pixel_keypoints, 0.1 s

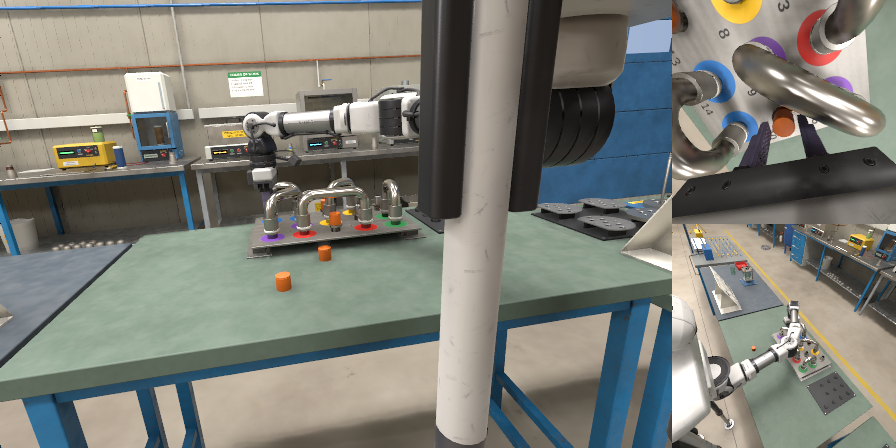R -176 -32 971, 7 96 29, 6 28 -96, 38. Base. Camera 313, -6 -96 -29

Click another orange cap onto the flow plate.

R428413499435476503432485496 B500500500
